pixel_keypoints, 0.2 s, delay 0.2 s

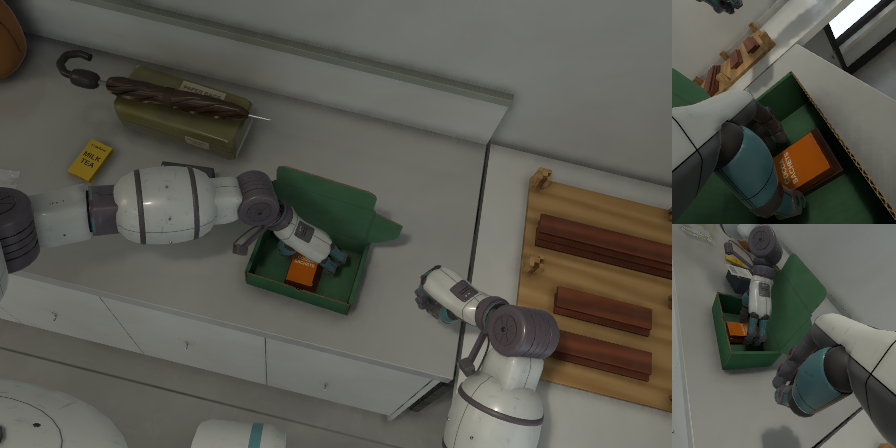R 181 156 1211, -16 31 94, -54 -82 18, 0, tips 20 50 152, 30 64 155, 6 64 154. L -61 82 1400, -4 36 93, -95 -29 7, 73, tips 22 -11 153, 30 -104 154, 6 -104 154. Base. Camera 1342, 9 -42 -90

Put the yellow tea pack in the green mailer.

R612598500t501502500i500498500m500500500 L457497438435517444480537443t500503500i500497500m500497500 B500500500
